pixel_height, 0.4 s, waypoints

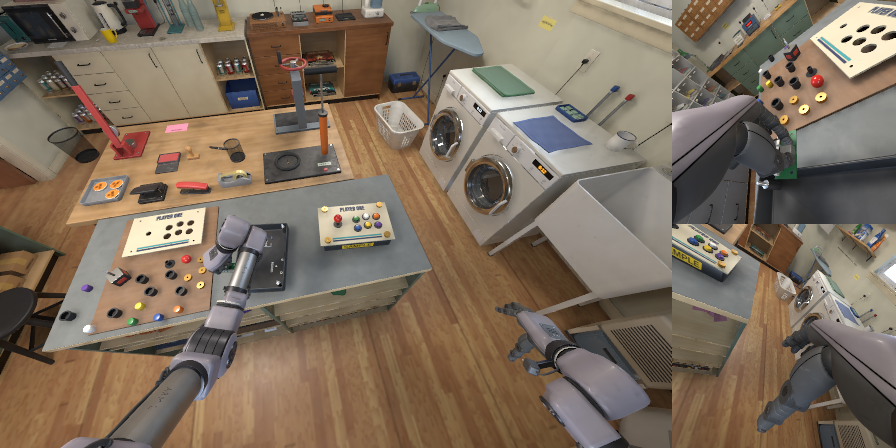R 459 661 81, 0 100 0, 20 0 98, 96, tips 15 -12 123, 26 105 124, 5 106 125, -16 106 122, -40 102 103. L -403 762 318, 0 100 1, 92 0 40, 1, tips 14 -35 124, 21 -58 125, 5 -45 63, -12 -42 56, -28 -39 51. Base. Head 11 57. Camera 855, 0 84 54, 100 0 0

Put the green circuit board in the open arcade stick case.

R507332194 L242262087500563500499t503487496i499514495m500500500r500500500l500500500 B500500500 E499500
